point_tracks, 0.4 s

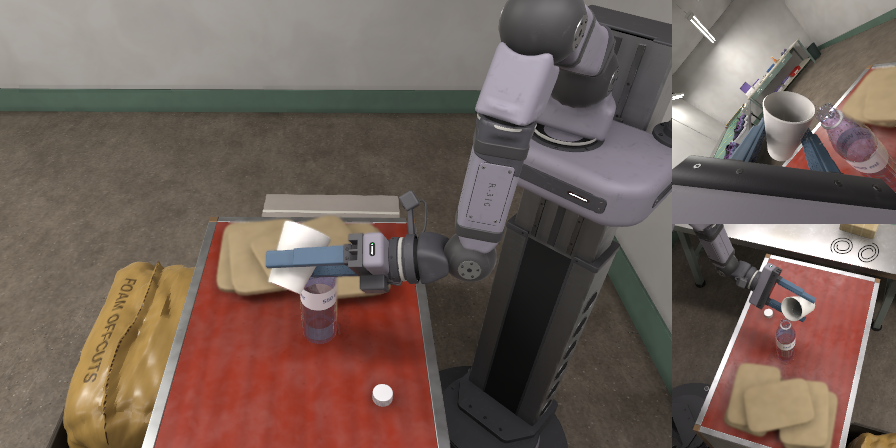R -79 61 838, -96 6 28, 28 28 92, 59. Camera 805, 0 -77 -63
0: (360.0, 260.1, 0.805)
1: (272.5, 257.6, 0.802)
2: (291.8, 268.9, 0.874)

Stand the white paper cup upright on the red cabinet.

0: (345.8, 276.2, 0.772)
1: (255.3, 280.8, 0.776)
2: (280.0, 280.1, 0.849)
